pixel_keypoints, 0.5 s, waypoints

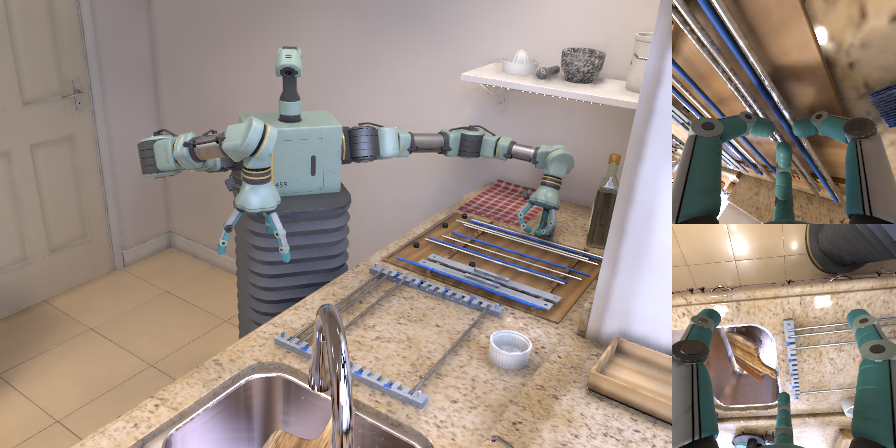R -167 43 1412, -2 91 42, 95 -11 29, 142, tips 0 -82 147, 71 41 147, -71 41 147. L 604 32 1968, -30 95 3, 51 14 85, 23, tips 0 19 132, 17 -10 132, -17 -10 132. Base. Camera 1128, 2 -91 -42

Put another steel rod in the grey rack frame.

R421452500 L707465503696523505693519501t500500500i500500500m500501500 B500500500
